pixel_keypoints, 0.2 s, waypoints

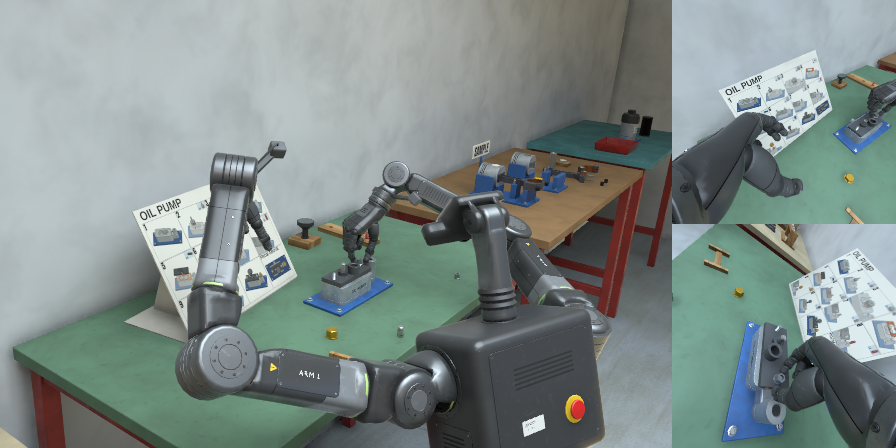R 60 85 1673, -5 94 33, -85 13 -52, 11, tips 15 29 125, 15 66 126, 6 44 74, -10 40 66, -21 39 59. L -157 25 1280, 34 73 60, 66 27 -70, 70, tips 15 -4 125, 24 -89 126, 6 -89 126, -10 -40 66, -22 -39 60. Base. Camera 714, 5 -94 -33

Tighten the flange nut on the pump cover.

R526481500526548499519550501t500506500i500494500m500500500r500500500l500501499 L390447500432530499403508502t500501500i500500500m500500500r500500500l501499500 B500500500
